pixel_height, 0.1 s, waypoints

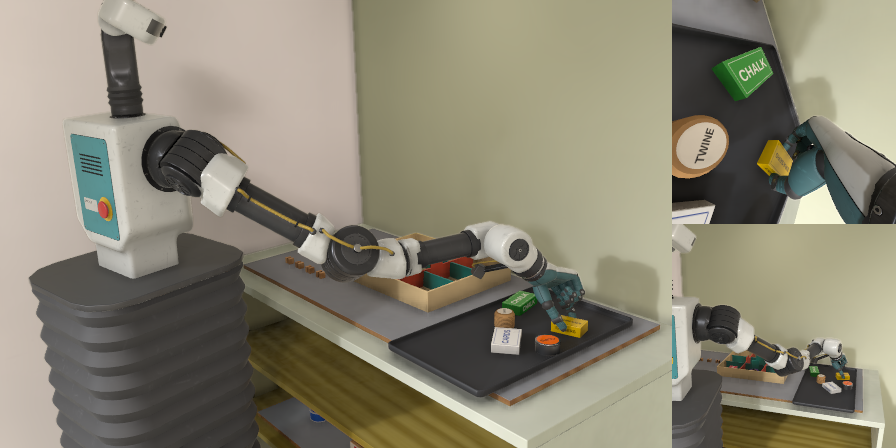R 437 650 1381, 38 87 -30, 62 0 79, 23, tips 15 20 124, 15 72 126, 6 44 73, -10 40 65, -21 39 58. Base. Camera 689, -2 29 96, 100 6 0

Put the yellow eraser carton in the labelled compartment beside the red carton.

R567310059500500500486t501513498i502487497m500500496r500500496l501501497
